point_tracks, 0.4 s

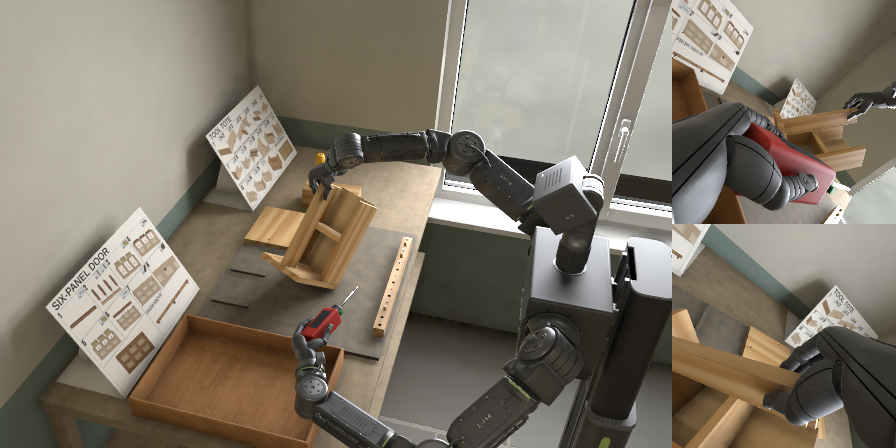R -38 -80 1844, 8 75 66, -79 -36 50, 11, tips 15 27 104, 16 51 105, 4 51 105, -10 49 101, -22 48 91. L -36 241 1587, 56 -49 67, 83 34 -44, 33, tips 23 -16 104, 15 -64 105, 1 -60 105, -10 -56 102, -23 -59 92. Base. Camera 2134, 2 -81 -58
0: (317.0, 158.2, 1.765)
1: (325.6, 195.7, 1.837)
2: (316.7, 191.9, 1.852)
3: (0.015, 0.027, 0.104)
4: (0.016, 0.051, 0.105)
5: (0.004, 0.051, 0.105)
6: (-0.010, 0.049, 0.101)
7: (-0.022, 0.048, 0.091)
10: (288.9, 357.2, 1.506)
11: (329.1, 330.1, 1.575)
12: (310.4, 320.9, 1.598)
13: (0.023, -0.016, 0.104)
14: (0.015, -0.064, 0.105)
15: (0.001, -0.060, 0.105)
16: (-0.010, -0.056, 0.102)
17: (-0.023, -0.059, 0.092)
base: (0.000, 0.000, 0.000)

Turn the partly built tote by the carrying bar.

0: (315.7, 150.7, 1.744)
1: (323.2, 187.9, 1.819)
2: (317.3, 185.4, 1.829)
3: (0.017, 0.067, 0.080)
4: (0.016, 0.026, 0.093)
5: (0.004, 0.039, 0.100)
6: (-0.010, 0.046, 0.100)
7: (-0.022, 0.047, 0.091)
10: (289.8, 356.8, 1.504)
11: (327.3, 328.4, 1.577)
12: (313.9, 321.8, 1.594)
13: (0.021, -0.059, 0.083)
14: (0.017, -0.039, 0.098)
15: (0.003, -0.046, 0.100)
16: (-0.008, -0.049, 0.100)
